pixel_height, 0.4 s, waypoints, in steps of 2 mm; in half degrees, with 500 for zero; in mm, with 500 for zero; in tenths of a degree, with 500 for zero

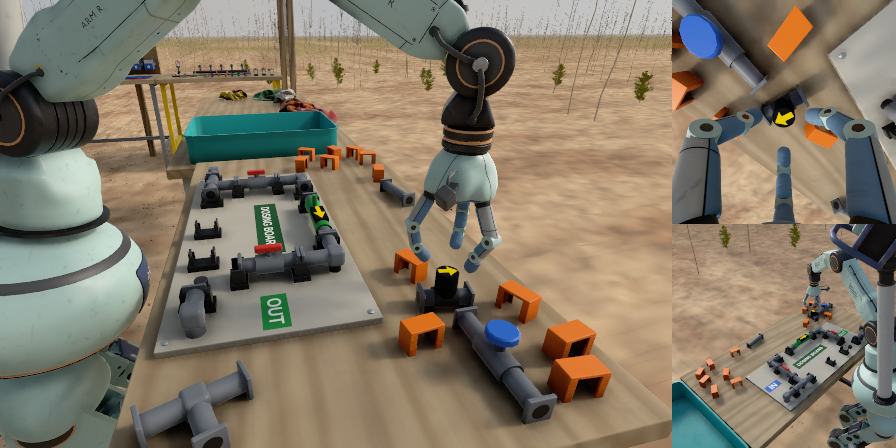R 162 280 490, 0 100 1, -54 -1 84, 56, tips 0 -36 147, 31 18 147, -32 18 147. Base. Camera 1197, 0 43 90, 100 1 0

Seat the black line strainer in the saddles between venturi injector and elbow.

R448262449500499500488t500507500i494497500m506497500 B500500500
